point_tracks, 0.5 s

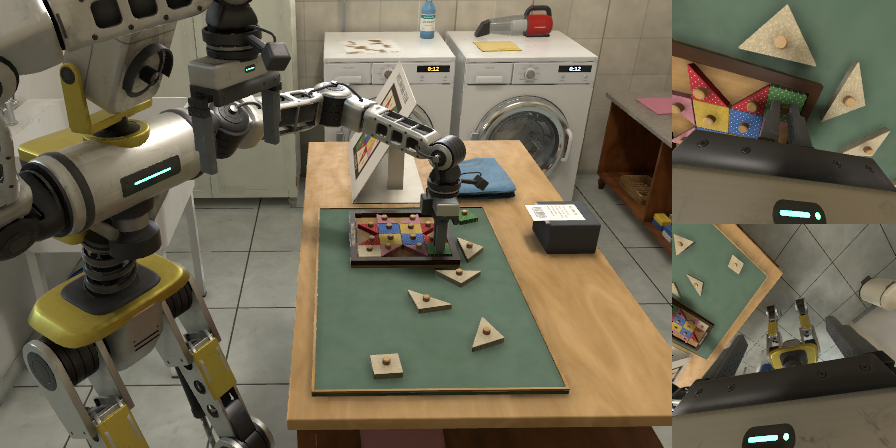R -121 -98 823, 1 88 48, -56 40 -72, 110. L 224 41 1387, 0 88 48, 5 48 -88, 12. Base. Camera 743, -1 -88 -48
0: (232.9, 53.5, 0.766)
1: (272.9, 132.3, 0.870)
2: (204.8, 163.9, 0.776)
10: (442.3, 191.8, 1.329)
11: (439.5, 245.5, 1.373)
12: (436.7, 238.0, 1.401)
base: (0.000, 0.000, 0.000)

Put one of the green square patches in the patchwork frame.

0: (233.0, 53.5, 0.766)
1: (272.9, 132.3, 0.870)
2: (204.9, 163.9, 0.776)
10: (442.1, 194.0, 1.332)
11: (438.8, 246.1, 1.381)
12: (437.0, 241.3, 1.399)
